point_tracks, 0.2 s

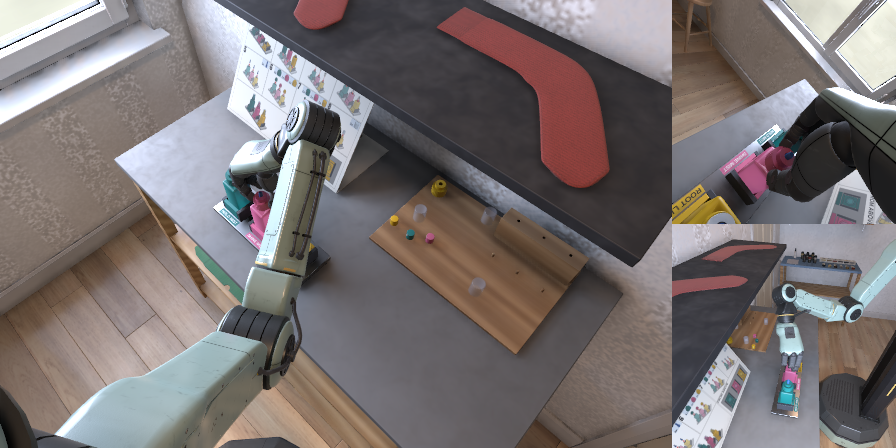R -151 -52 940, 2 55 84, -91 -34 24, 16, tips 19 31 148, 20 80 150, 8 52 89, -13 49 79. Base. Camera 888, -1 -55 -83
0: (250.4, 158.0, 0.840)
1: (268.2, 200.3, 0.936)
2: (252.7, 194.5, 0.945)
3: (0.019, 0.031, 0.148)
4: (0.020, 0.080, 0.150)
5: (0.008, 0.052, 0.089)
6: (-0.013, 0.049, 0.079)
base: (0.000, 0.000, 0.000)

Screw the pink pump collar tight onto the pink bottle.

0: (250.2, 157.8, 0.840)
1: (264.3, 199.2, 0.937)
2: (256.2, 195.3, 0.943)
3: (0.020, 0.046, 0.145)
4: (0.022, 0.066, 0.146)
5: (0.008, 0.052, 0.085)
6: (-0.013, 0.048, 0.075)
